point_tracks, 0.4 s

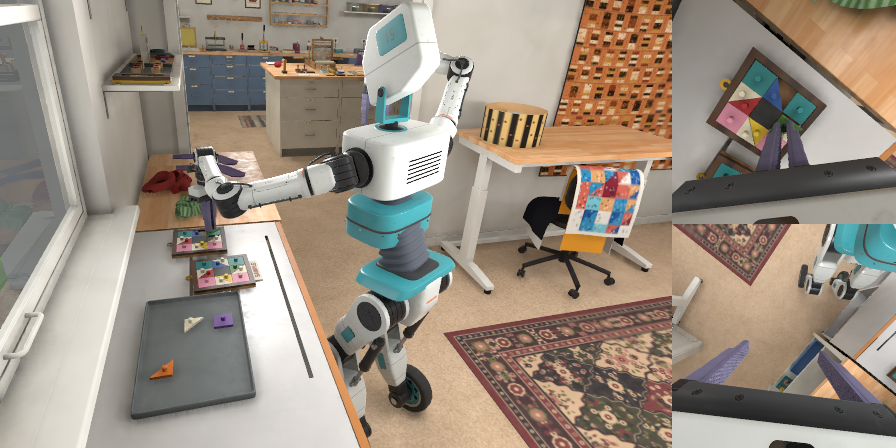R 161 -421 1805, -5 90 44, -70 28 -66, 128. L -443 10 1584, -5 90 44, 47 -37 80, 11. Base. Camera 786, 5 -90 -44
0: (377.7, 87.5, 1.752)
1: (386.5, 115.9, 1.854)
2: (362.9, 120.7, 1.756)
10: (206.9, 194.4, 1.531)
11: (212.5, 224.2, 1.596)
12: (206.4, 227.4, 1.572)
base: (0.000, 0.000, 0.000)

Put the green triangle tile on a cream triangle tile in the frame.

0: (377.8, 87.6, 1.752)
1: (386.5, 116.0, 1.854)
2: (362.9, 120.7, 1.756)
10: (207.5, 199.2, 1.539)
11: (212.0, 229.2, 1.600)
12: (208.1, 231.4, 1.584)
